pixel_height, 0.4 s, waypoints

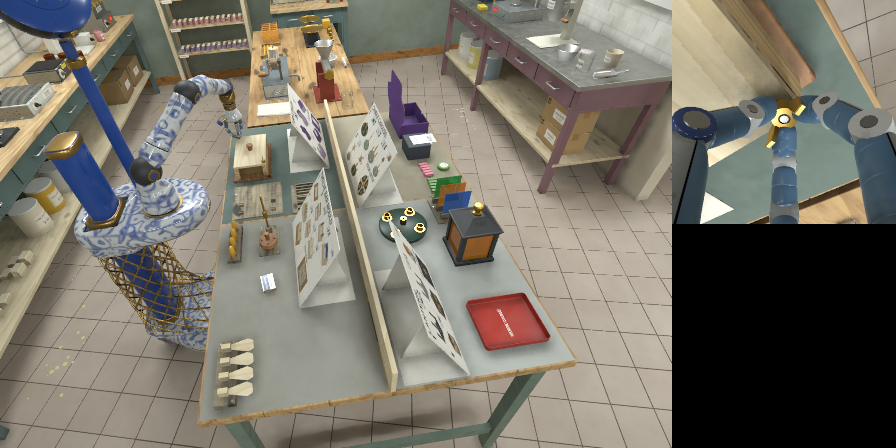R -559 995 1704, -1 100 0, -52 -1 85, 11, tips 0 -14 146, 12 8 146, -11 6 145. Base. Camera 1095, -4 70 72, 100 6 0

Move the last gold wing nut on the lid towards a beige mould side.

R236134098500566500496t501522487i478480480m519488487 B500500500
